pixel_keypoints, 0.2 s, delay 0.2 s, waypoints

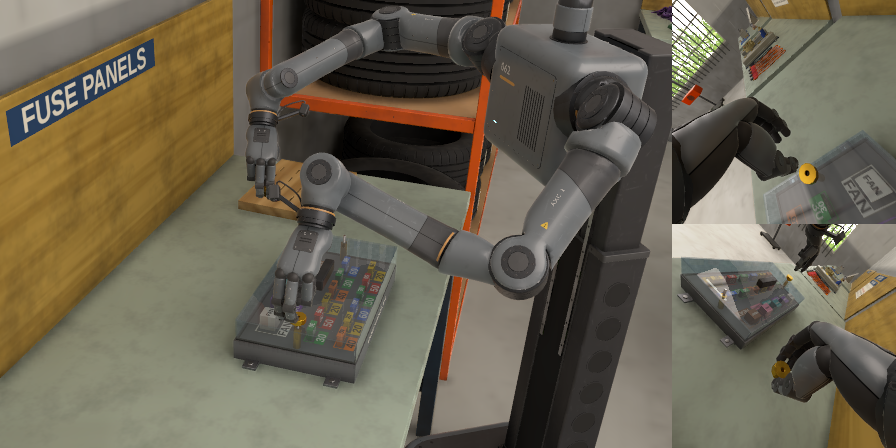R -153 -78 1710, -6 89 46, -2 46 -89, 22, tips 16 27 123, 25 67 125, 6 65 124, -14 43 56. L -73 136 1297, -5 89 46, 28 -43 86, 34, tips 17 -22 124, 26 -72 125, 6 -72 124, -13 -40 67. Base. Camera 872, 5 -88 -46

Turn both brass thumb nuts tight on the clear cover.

R447373485444445482447454490t502511497i499493498m500496498r500499501 L463526529463606526461628529t500500500i500500500m500500500r500500500 B500500500
